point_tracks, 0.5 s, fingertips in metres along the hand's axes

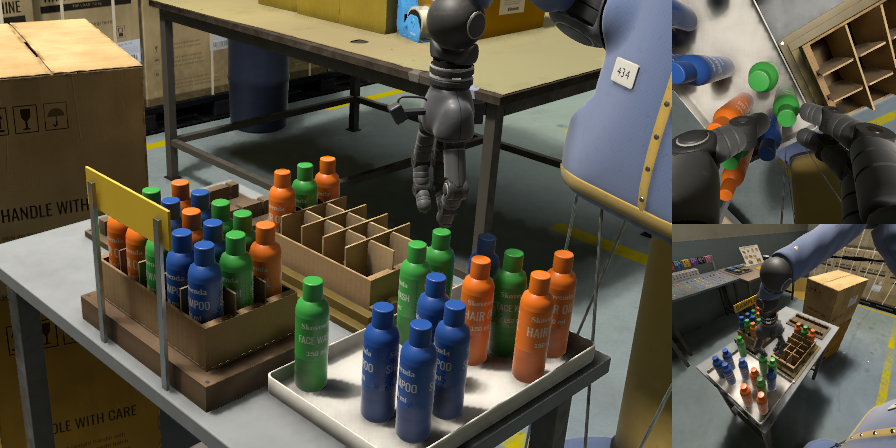R 148 -27 1308, -3 91 41, -19 -41 89, 30, tips 0 -27 177, 15 26 179, -15 26 178. Base. Camera 706, 3 -91 -40
0: (445.9, 123.9, 1.259)
1: (444.1, 211.1, 1.286)
2: (433.7, 197.4, 1.331)
3 thumb: (0.000, -0.027, 0.177)
4 index: (0.015, 0.026, 0.179)
5 middle: (-0.015, 0.026, 0.178)
base: (0.000, 0.000, 0.000)

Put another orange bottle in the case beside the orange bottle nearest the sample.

0: (489.5, 147.9, 1.188)
1: (486.4, 239.9, 1.214)
2: (475.0, 224.5, 1.259)
5 middle: (-0.015, 0.025, 0.178)
